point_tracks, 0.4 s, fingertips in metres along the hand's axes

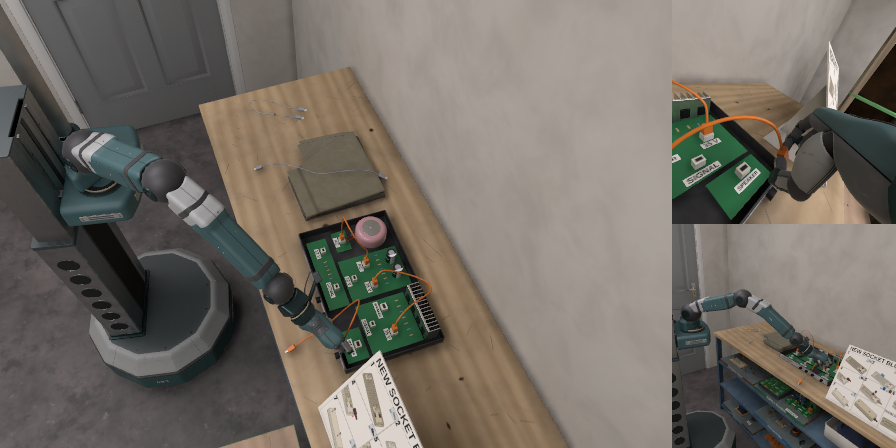R 20 303 1379, 40 48 79, 56 55 -62, 4, tips 18 33 107, 19 59 108, 7 44 63. Base. Camera 1410, 0 -55 -83
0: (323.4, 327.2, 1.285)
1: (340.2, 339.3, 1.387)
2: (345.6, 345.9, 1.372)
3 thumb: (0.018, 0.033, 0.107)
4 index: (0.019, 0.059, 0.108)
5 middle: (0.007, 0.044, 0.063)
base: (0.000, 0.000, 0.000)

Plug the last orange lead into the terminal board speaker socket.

0: (321.4, 331.2, 1.321)
1: (347.0, 338.6, 1.415)
2: (350.2, 344.8, 1.403)
3 thumb: (0.021, 0.053, 0.094)
4 index: (0.022, 0.041, 0.095)
base: (0.000, 0.000, -0.001)
